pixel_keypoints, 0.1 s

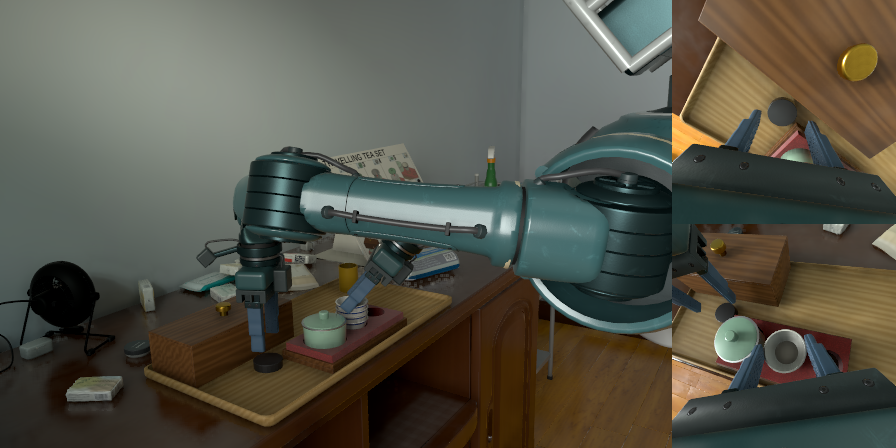R 29 129 1032, -60 74 30, 20 -23 95, 57. L -113 177 947, 4 97 22, 19 -23 96, 62. Base. Camera 438, -4 -97 -22

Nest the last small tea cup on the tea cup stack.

R558534500510623493520597507 L424556500
